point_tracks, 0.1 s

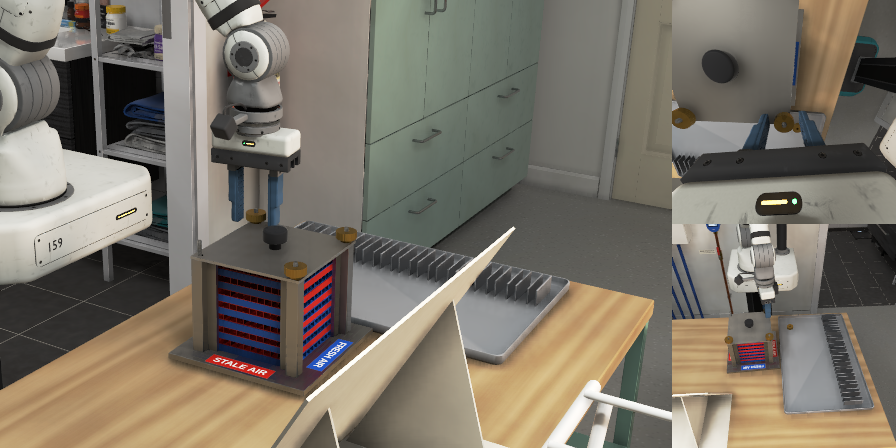R -110 -14 1419, -3 94 35, -95 -14 29, 42. Base. Camera 643, 3 -94 -35
0: (255.1, 128.2, 1.377)
1: (275.7, 216.3, 1.410)
2: (233.8, 210.0, 1.429)
base: (0.000, 0.000, 0.000)

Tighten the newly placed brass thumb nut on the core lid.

0: (255.6, 115.5, 1.374)
1: (276.5, 204.0, 1.407)
2: (233.9, 198.1, 1.424)
